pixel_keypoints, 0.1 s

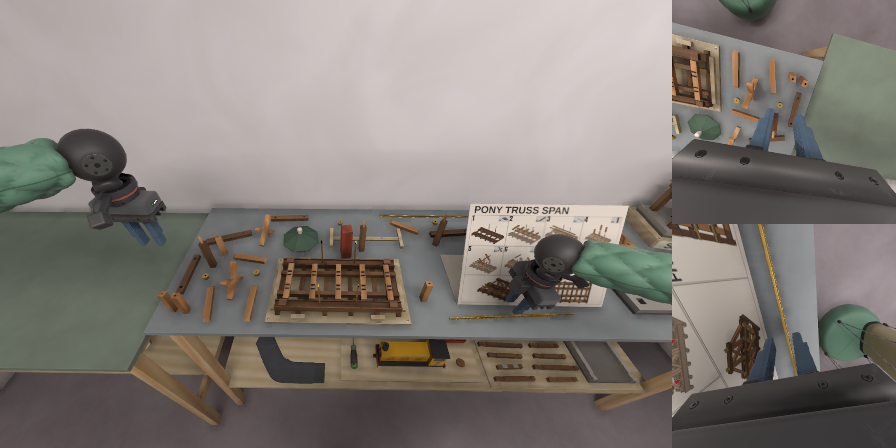R 484 218 714, 0 73 68, 4 68 -73, 25. L -415 34 596, 0 73 69, -100 -2 2, 28. Base. Head 1 43. Camera 1594, 0 -73 -69

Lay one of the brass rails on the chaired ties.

R696585515 L287458499306521500327521500 B500500500 E499500
